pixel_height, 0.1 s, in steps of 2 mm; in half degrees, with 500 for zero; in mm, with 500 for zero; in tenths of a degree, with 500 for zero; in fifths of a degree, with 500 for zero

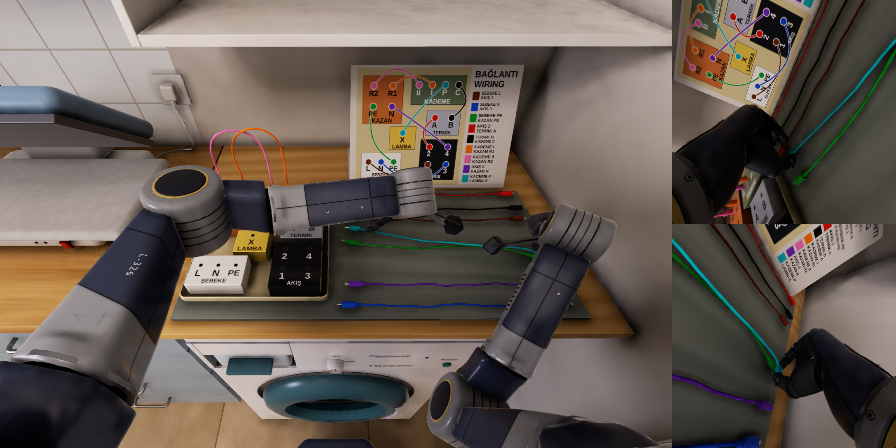R 429 507 371, 46 89 -5, 16 -3 99, 1, tips 17 36 123, 16 58 125, 7 45 63, -10 42 57, -22 42 51. L 82 497 452, -36 93 11, -29 0 -96, 12, tips 15 -28 125, 15 -66 126, 7 -44 74, -10 -40 66, -21 -39 60. Base. Head 0 48. Camera 1454, 0 75 67, 100 0 0

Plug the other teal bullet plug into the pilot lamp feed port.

R551261479501506515499t502520492i504480491m500500500r499500499l501499500 L372220479500500500499t500500499i500500500m500501499r500500500l499500500 B500500500
